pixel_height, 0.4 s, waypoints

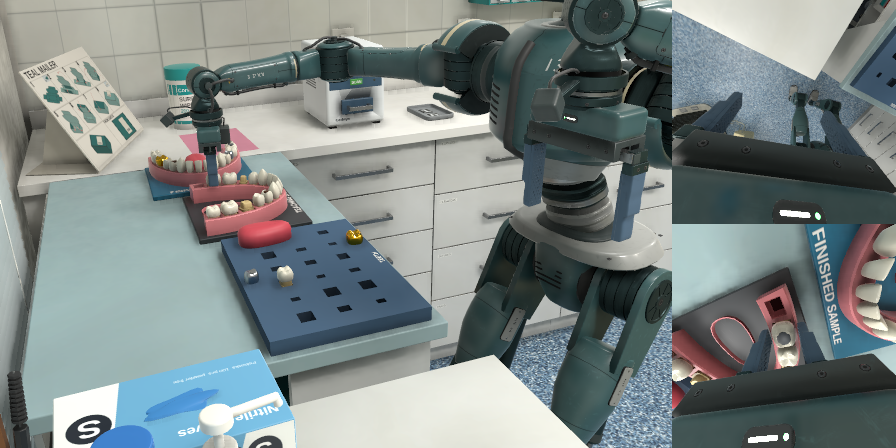R -287 470 1375, 0 100 0, -20 0 98, 38. L 252 279 665, 0 100 0, -52 0 85, 110. Base. Camera 530, -1 40 92, 100 3 0

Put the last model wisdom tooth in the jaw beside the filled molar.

R212171071500500500499 L574210251
